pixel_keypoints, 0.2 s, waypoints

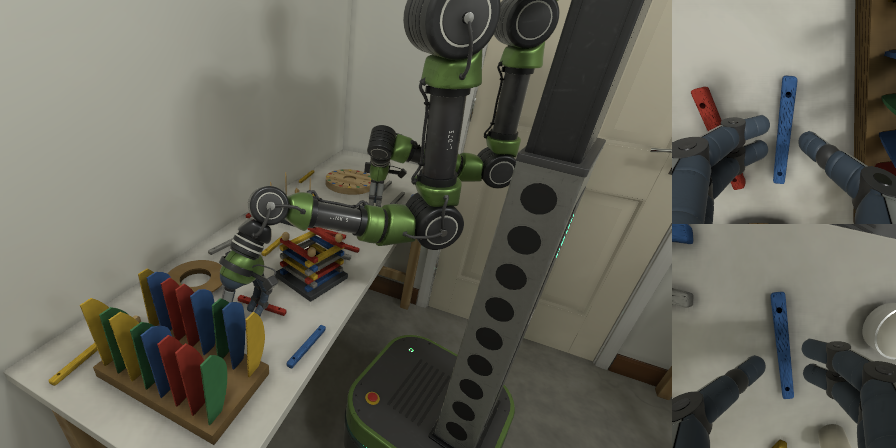R 130 -72 1244, -5 86 50, -17 49 -86, 30, tips 0 -24 145, 12 23 147, -12 23 147. L -185 183 780, -5 87 50, -63 36 -69, 24, tips 0 21 145, 12 -20 146, -12 -20 146. Base. Camera 1381, 5 -87 -50

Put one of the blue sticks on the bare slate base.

R539424511536468513535481507t500500500i500500500m500500500 L406561500400640497419622503t500501501i500501500m500501500 B500500500
